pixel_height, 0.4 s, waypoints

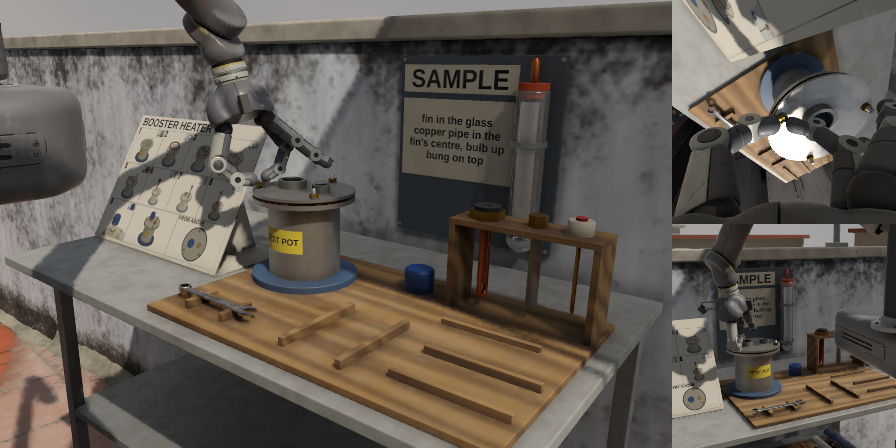R -132 202 1043, 25 97 -3, 91 -22 34, 6, tips 0 -17 158, 30 120 161, 0 13 161, -30 117 164. Base. Camera 385, 0 26 97, 100 0 0

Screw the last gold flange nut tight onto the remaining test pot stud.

R260181182521592497494t500506497i500496504m500490494r500502498 B500500500
